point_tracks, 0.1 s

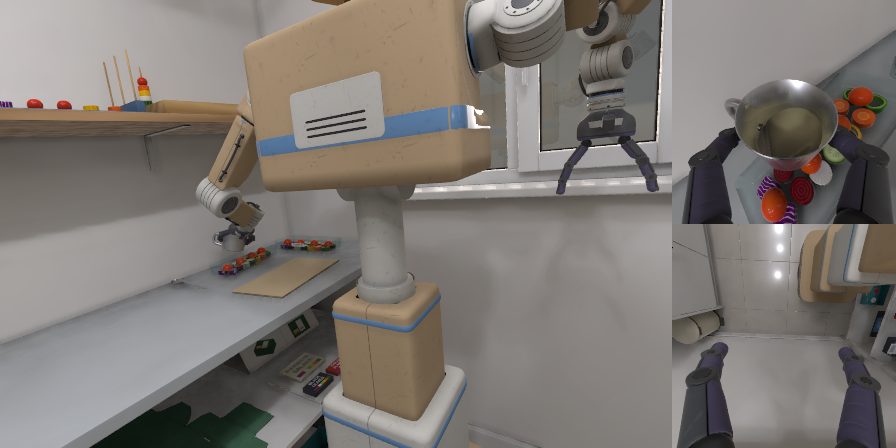R 541 -76 718, 11 98 18, -81 -1 58, 126, tips 0 -74 146, 0 74 147. L -400 66 1391, -48 42 77, 87 14 47, 81, tips 0 52 146, 0 -46 147. Base. Camera 381, -12 -98 -18
0: (604.1, 124.2, 0.696)
1: (650.9, 183.4, 0.675)
2: (560.0, 186.9, 0.760)
3: (0.000, -0.074, 0.146)
4: (0.000, 0.074, 0.147)
10: (241.3, 227.5, 1.298)
11: (245.6, 241.5, 1.414)
12: (219.5, 238.4, 1.367)
13: (0.000, 0.052, 0.146)
14: (0.000, -0.046, 0.147)
base: (0.000, 0.000, 0.000)

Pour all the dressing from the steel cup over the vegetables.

0: (604.2, 124.1, 0.696)
1: (651.0, 183.3, 0.675)
2: (560.1, 186.9, 0.760)
10: (236.1, 228.6, 1.301)
11: (237.5, 244.2, 1.409)
12: (215.8, 237.5, 1.373)
13: (0.000, 0.026, 0.144)
14: (0.000, -0.010, 0.140)
